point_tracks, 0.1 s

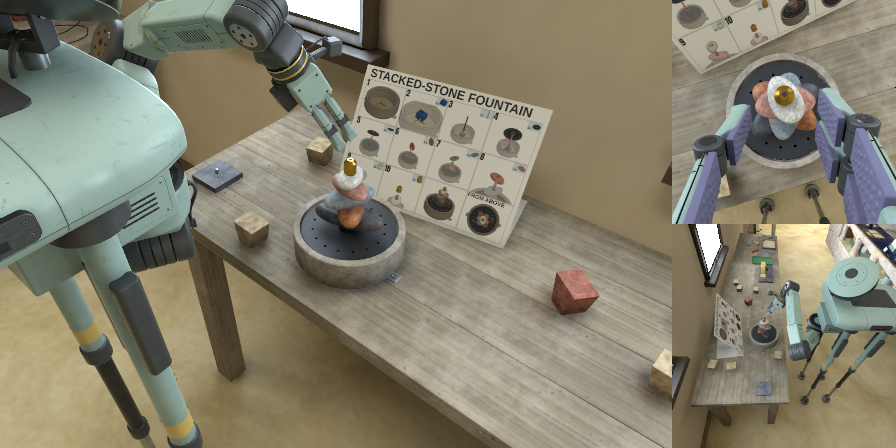R -5 -165 897, 42 47 77, 53 56 -63, 50. Base. Camera 785, 0 -75 -66
0: (299.0, 79.2, 0.804)
1: (321.6, 118.2, 0.919)
2: (343.1, 136.4, 0.875)
base: (0.000, 0.000, 0.000)

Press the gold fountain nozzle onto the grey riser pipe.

0: (288.4, 60.2, 0.775)
1: (312.7, 103.2, 0.890)
2: (334.6, 121.1, 0.845)
